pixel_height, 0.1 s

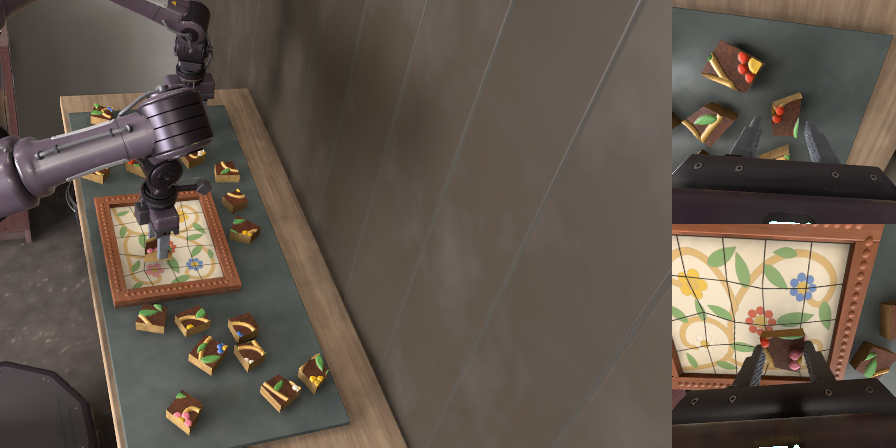R -158 1170 1141, 0 100 0, 45 0 -89, 48. L -159 1184 1596, 0 100 0, 94 0 35, 53. Base. Camera 1245, 12 67 73, 98 -18 0

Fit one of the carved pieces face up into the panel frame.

R157246067500500500490 L187122051500498500500 B500500500
